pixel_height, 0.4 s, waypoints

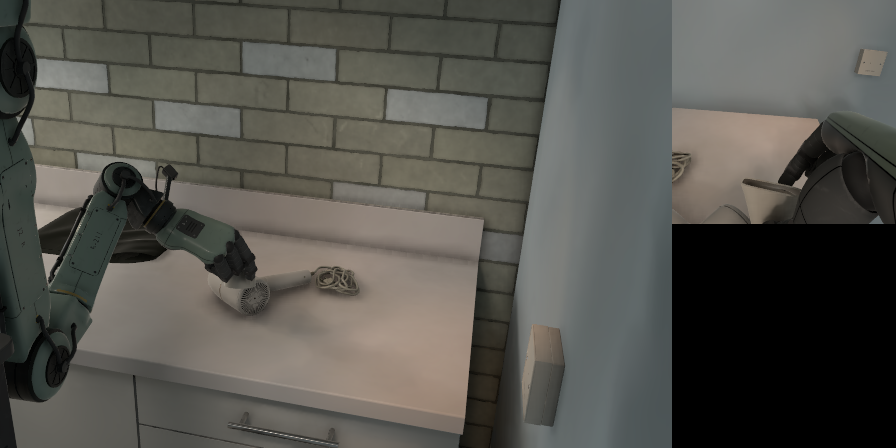R -159 554 1137, 38 85 37, 84 -15 -52, 23, tips 20 26 149, 20 83 150, 8 54 76, -13 51 68. Camera 671, 2 37 93, 100 -4 0

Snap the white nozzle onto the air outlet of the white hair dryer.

R225231169451467499485t501514497i502486497m500500500r500501500
